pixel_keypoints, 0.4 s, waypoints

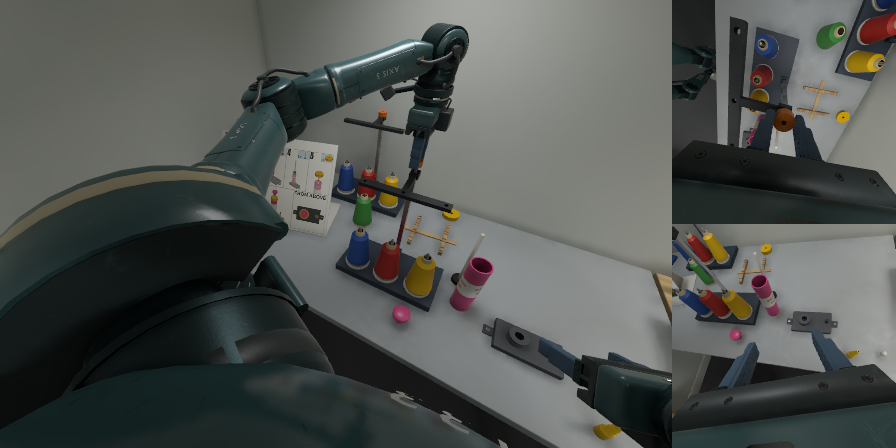R 331 178 346, 15 5 99, 98 15 -16, 74. L 180 -143 573, 0 74 67, 50 -58 64, 27. Base. Head 54 42. Camera 621, 0 -74 -67

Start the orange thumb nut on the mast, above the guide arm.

R849788500 L592324510580405494578411524 B500500500 E500500
